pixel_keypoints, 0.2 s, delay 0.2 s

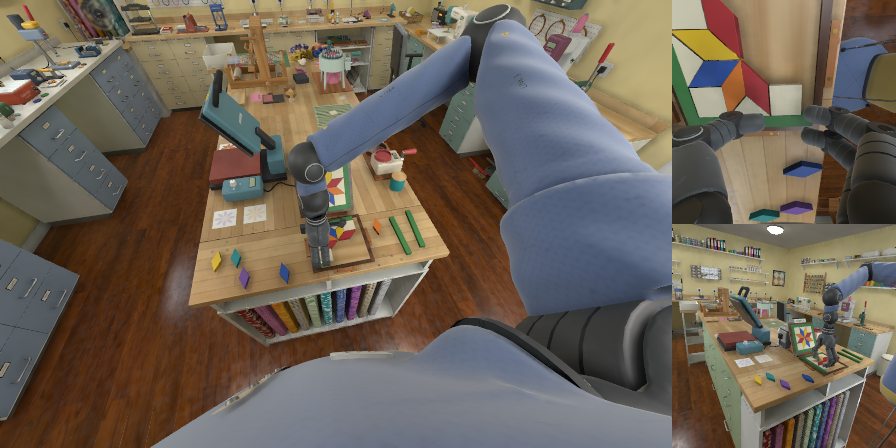R -53 93 766, 1 61 80, 12 79 -60, 44, tips 0 -34 159, 15 32 161, -15 33 160. Base. Head -12 52. Camera 712, 0 -60 -80

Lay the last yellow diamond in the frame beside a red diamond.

R448511494459528497450555491t500500500i500500500m500500500 B500500500
